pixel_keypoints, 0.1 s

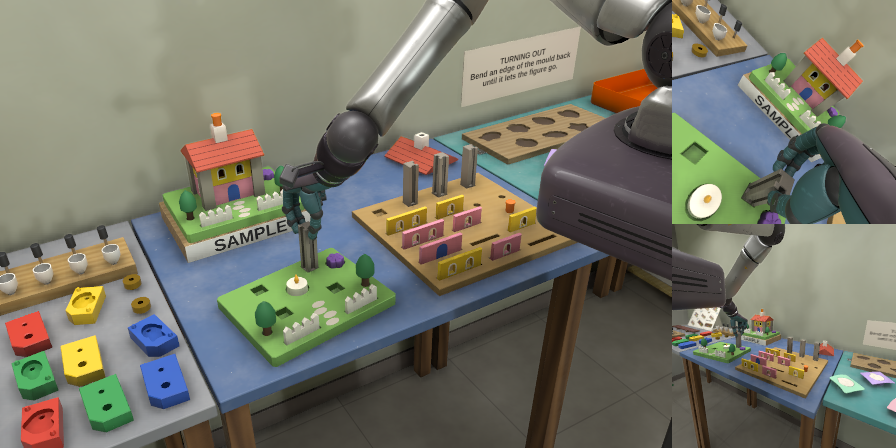R -54 8 1107, 4 84 53, -65 -39 65, 18, tips 15 29 124, 24 63 125, 6 61 125, -10 42 58, -22 41 52. Base. Camera 671, -4 -85 -52

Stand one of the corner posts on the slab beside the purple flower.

R464415500477513499461498502t500498500i500502500m500503500r500500500l500500500 B500500500
